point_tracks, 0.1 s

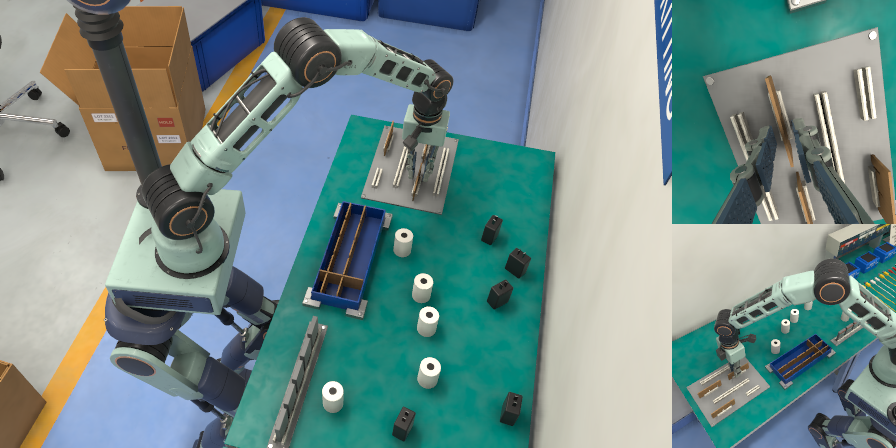R 203 -128 1567, 1 62 79, -96 -20 17, 22. Base. Camera 2000, 0 -62 -79
0: (423.4, 134.7, 1.472)
1: (426.9, 172.0, 1.563)
2: (409.8, 168.7, 1.570)
base: (0.000, 0.000, 0.000)

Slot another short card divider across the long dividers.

0: (423.4, 134.7, 1.472)
1: (422.4, 171.1, 1.565)
2: (414.3, 169.5, 1.568)
